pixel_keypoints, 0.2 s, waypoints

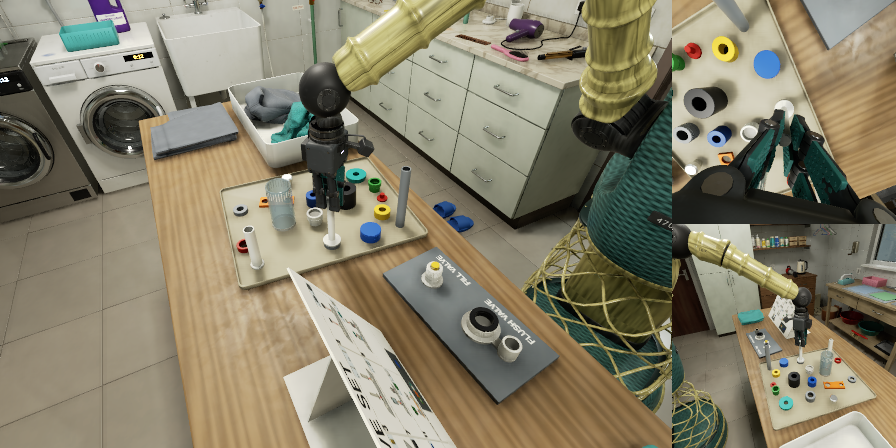R -12 -52 761, 3 74 67, -38 63 -68, 11. Camera 612, -3 -74 -67

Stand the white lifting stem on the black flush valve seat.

R493369468497444466493452476
